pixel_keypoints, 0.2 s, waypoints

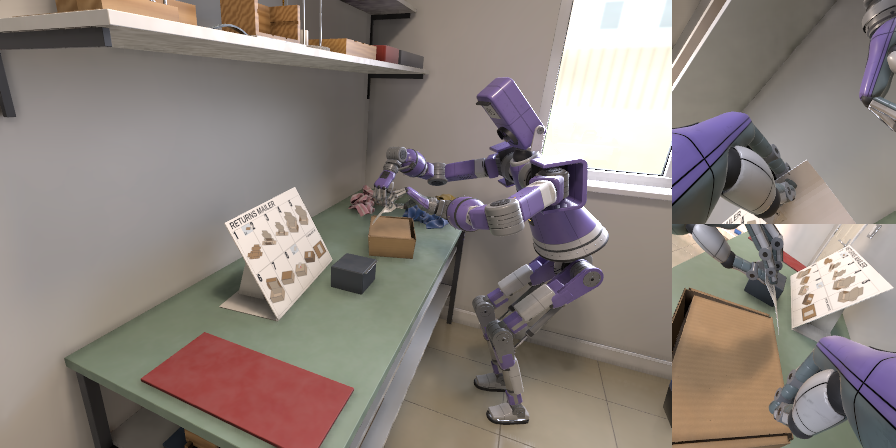R 205 -86 1635, -2 94 34, -61 26 -75, 0, tips 16 48 122, 22 52 126, 7 48 124, -12 50 122. L 209 -74 1454, -88 37 29, 42 89 15, 0, tips 15 -44 122, 21 -53 126, 5 -53 125, -11 -44 120. Base. Camera 1410, 2 -94 -34

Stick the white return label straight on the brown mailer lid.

R549427500548468500546469500t504529482i496476488m498491495r500500500 L580447537554471534551460533t504470483i498526486m500513492r500499500 B500500500
